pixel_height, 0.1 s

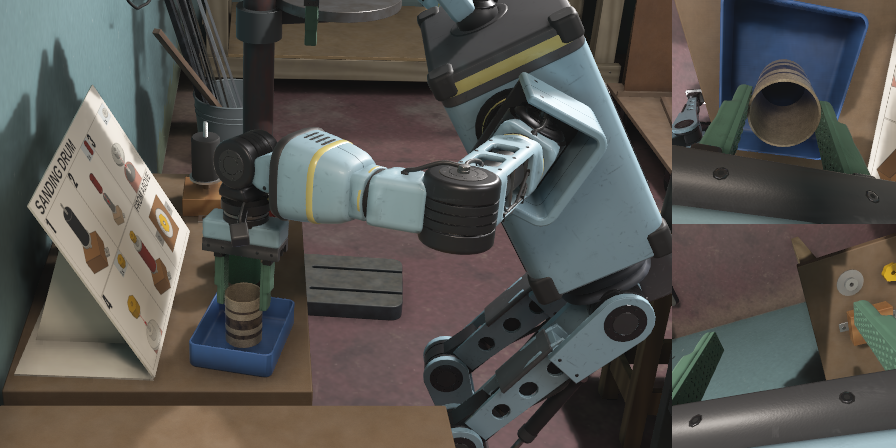R -16 645 1948, 0 100 0, -1 0 -100, 110. L -94 850 1354, -1 99 -10, -97 1 26, 52. Camera 929, 2 47 88, 100 -4 0

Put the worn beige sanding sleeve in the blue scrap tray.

R311027284 L242300072500500500495
